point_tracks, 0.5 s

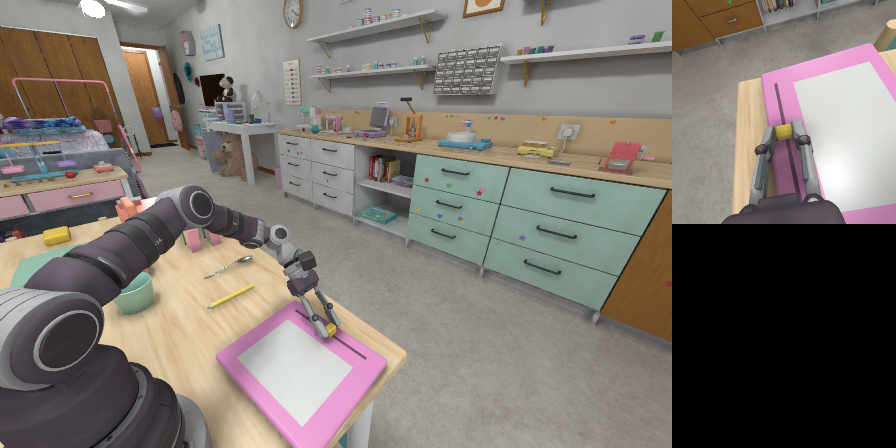R -16 187 492, 52 85 -10, -65 32 -69, 21. Camera 419, 0 -90 -43
0: (294.1, 267.2, 0.504)
1: (333.5, 316.2, 0.506)
2: (318.8, 328.9, 0.478)

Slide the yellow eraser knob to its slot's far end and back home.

0: (267.8, 253.1, 0.551)
1: (300.3, 300.4, 0.548)
2: (293.1, 305.5, 0.534)
